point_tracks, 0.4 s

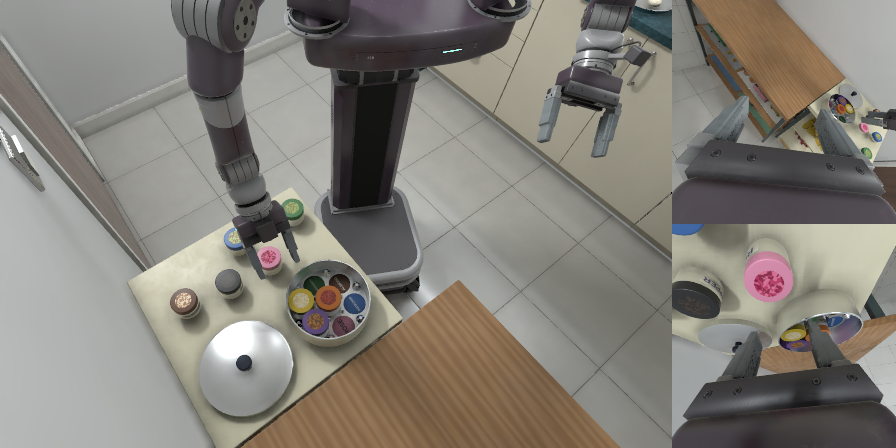R -120 80 882, 25 84 48, 87 -41 26, 66. L 417 -143 761, -24 97 3, -97 -24 -8, 94. Base. Camera 889, 1 -52 -86
0: (256.2, 212.3, 0.824)
1: (256.9, 271.7, 0.871)
2: (295.2, 253.1, 0.893)
10: (589.3, 75.1, 0.757)
11: (541.5, 133.3, 0.756)
12: (601.1, 149.9, 0.766)
base: (0.000, 0.000, 0.000)

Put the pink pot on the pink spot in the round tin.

0: (256.9, 202.4, 0.846)
1: (248.5, 259.1, 0.894)
2: (289.3, 249.5, 0.908)
10: (589.1, 75.2, 0.758)
11: (541.3, 133.4, 0.756)
12: (600.9, 150.0, 0.766)
